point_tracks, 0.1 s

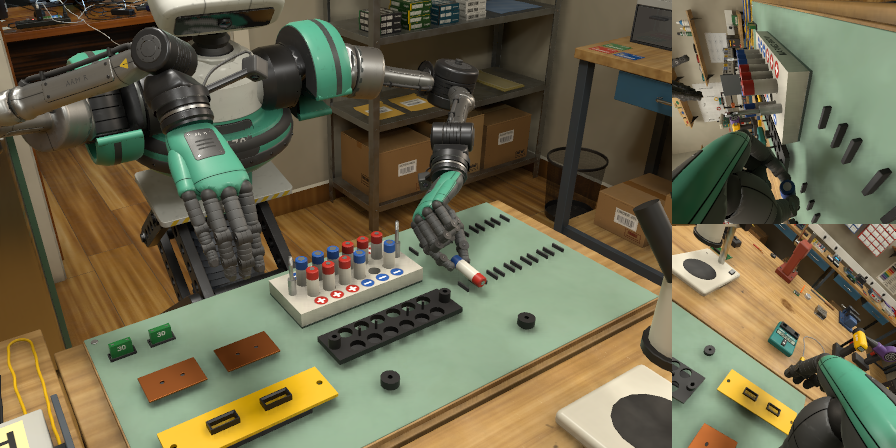R -120 19 763, 3 87 49, 52 40 -75, 96, tips 15 -12 123, 21 106 124, 4 106 125, -13 107 122, -28 104 102. L 187 55 1024, 42 86 -27, 84 -27 46, 5, tips 15 -33 124, 16 -62 125, 7 -44 69, -10 -40 61, -21 -40 55. Base. Camera 1475, -3 -87 -49
0: (219.7, 143.1, 0.704)
1: (212.3, 219.6, 0.806)
2: (252.2, 262.1, 0.719)
3: (0.015, -0.012, 0.123)
4: (0.021, 0.106, 0.124)
5: (0.004, 0.106, 0.125)
6: (-0.013, 0.107, 0.122)
7: (-0.028, 0.104, 0.102)
10: (419.5, 192.9, 1.057)
11: (460.8, 256.2, 1.030)
12: (448.8, 260.8, 1.018)
13: (0.015, -0.033, 0.124)
14: (0.016, -0.062, 0.125)
15: (0.007, -0.044, 0.069)
16: (-0.010, -0.040, 0.061)
17: (-0.021, -0.040, 0.055)
base: (0.000, 0.000, 0.000)

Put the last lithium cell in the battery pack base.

0: (219.4, 143.1, 0.704)
1: (212.1, 219.6, 0.806)
2: (252.0, 262.1, 0.719)
10: (417.4, 161.3, 1.017)
11: (453.7, 230.5, 1.004)
12: (444.3, 233.8, 0.993)
13: (0.015, -0.039, 0.122)
14: (0.016, -0.056, 0.123)
15: (0.007, -0.044, 0.066)
16: (-0.010, -0.041, 0.059)
17: (-0.021, -0.041, 0.053)
